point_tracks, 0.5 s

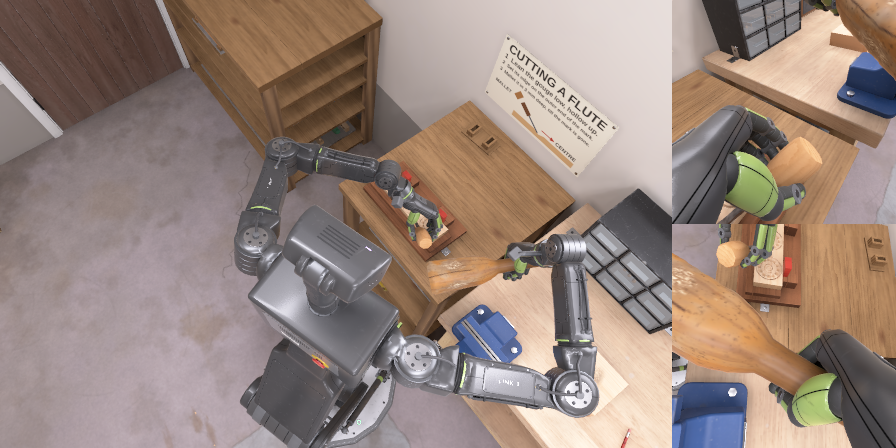R 447 135 1252, -9 76 64, -16 -65 74, 0, tips 15 49 120, 22 51 126, 4 42 121, -13 47 122, -27 48 108. L 252 36 1406, 4 83 55, -100 2 4, 32, tips 16 -23 124, 21 -71 125, 3 -69 125, -12 -64 121, -28 -67 109. Base. Camera 2278, -2 -42 -91
0: (524.7, 241.2, 1.175)
1: (510.3, 278.4, 1.244)
2: (507.0, 272.7, 1.259)
3: (0.015, 0.049, 0.120)
4: (0.022, 0.051, 0.126)
5: (0.004, 0.042, 0.121)
6: (-0.013, 0.047, 0.122)
7: (-0.027, 0.048, 0.108)
10: (424.7, 199.8, 1.340)
11: (413.0, 235.6, 1.407)
12: (431.1, 235.3, 1.405)
13: (0.016, -0.023, 0.124)
14: (0.021, -0.071, 0.125)
15: (0.003, -0.069, 0.125)
16: (-0.012, -0.064, 0.121)
17: (-0.028, -0.067, 0.109)
base: (0.000, 0.000, 0.000)

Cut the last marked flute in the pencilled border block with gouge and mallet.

0: (525.2, 239.7, 1.176)
1: (510.0, 276.9, 1.245)
2: (506.7, 271.2, 1.260)
3: (0.027, 0.084, 0.095)
4: (0.018, 0.017, 0.104)
5: (0.006, 0.035, 0.117)
7: (-0.027, 0.048, 0.109)
10: (424.7, 199.7, 1.340)
11: (415.6, 235.6, 1.407)
12: (428.6, 235.3, 1.406)
13: (0.019, -0.059, 0.110)
14: (0.021, -0.050, 0.118)
15: (0.004, -0.060, 0.122)
16: (-0.012, -0.061, 0.120)
17: (-0.028, -0.068, 0.109)
base: (0.000, 0.000, 0.001)
